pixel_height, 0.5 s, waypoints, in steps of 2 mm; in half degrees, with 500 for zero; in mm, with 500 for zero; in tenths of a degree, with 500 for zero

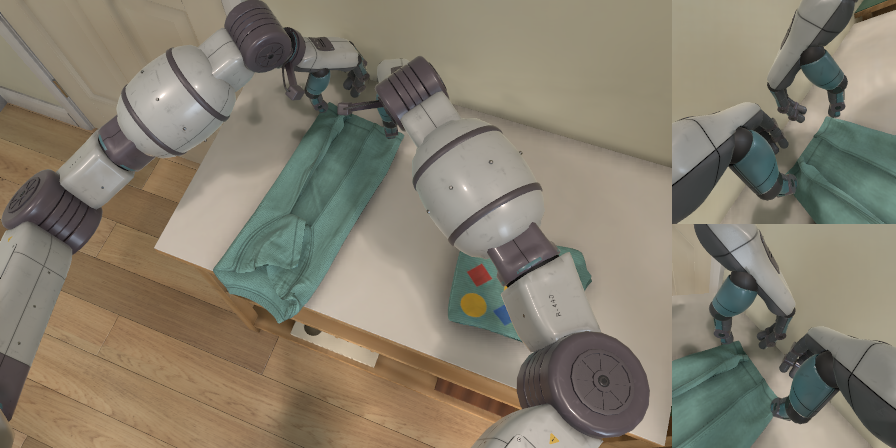R 50 897 608, -1 100 0, 4 0 100, 48, tips 21 24 153, 30 92 154, 6 92 154. L -50 898 657, 1 100 0, -83 1 -55, 48, tips 21 -23 153, 30 -92 154, 6 -92 154. Base. Camera 1743, -5 92 40, 100 6 0

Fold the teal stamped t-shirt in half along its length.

R389125403500501499501t500500500i500501500m500500500 L339106402500500500501t500500500i500500500m500500500
